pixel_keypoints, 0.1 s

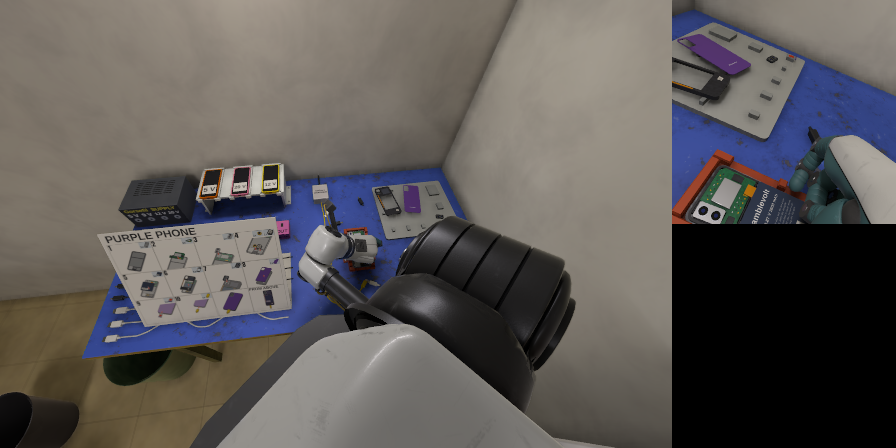R 73 77 790, -3 29 96, 99 -10 6, 29, tips 16 16 107, 16 77 107, 7 43 74, -10 40 65, -21 39 59. Base. Head -47 55. Camera 735, 0 -57 -82

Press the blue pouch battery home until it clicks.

R528519504518536501527535500t501512499i501489500m500500501r500500500l500500500 B500500500
